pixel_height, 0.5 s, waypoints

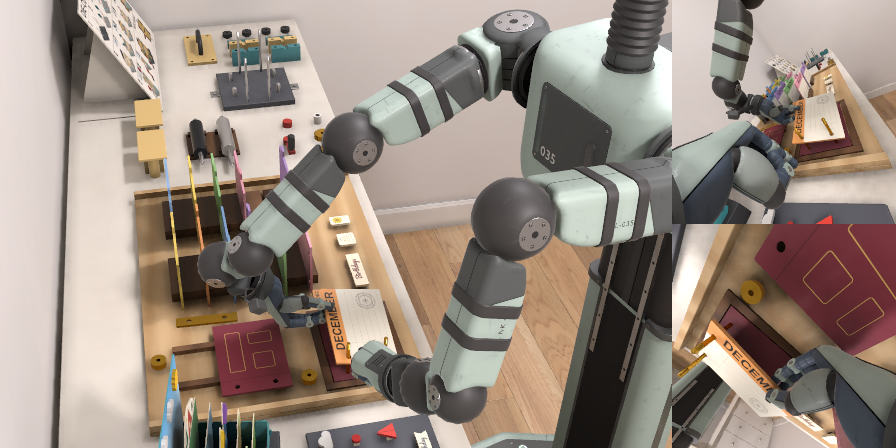R -11 1021 1113, 99 11 13, -12 98 13, 3, tips 13 30 105, 20 46 106, 5 46 105, -8 36 47. L 70 986 930, 5 92 38, 68 25 -69, 0, tips 18 -37 68, 14 -41 105, 5 -36 63, -8 -34 56. Base. Camera 1087, 0 60 80, 100 -1 0

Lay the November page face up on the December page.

R326309065500500500511t500496500i500507500m500506500r500499504 L380377101t501500500i499500500m500500500r500500499 B500500500
